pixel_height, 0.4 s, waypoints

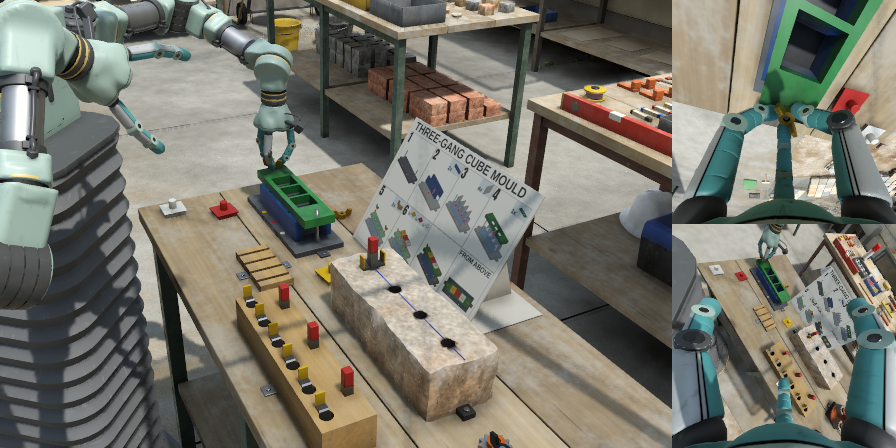R -279 364 1042, 38 58 72, 89 -2 -46, 142, tips 0 -82 147, 71 41 147, -71 41 147. L -146 725 1613, -3 100 0, -24 0 -97, 17, tips 0 18 147, 11 -8 147, -16 -9 148. Base. Camera 831, 0 49 87, 100 0 0

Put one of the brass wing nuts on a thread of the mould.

R147096466500500500500 L274158108500500500530t500517500i518491499m484491498 B500500500
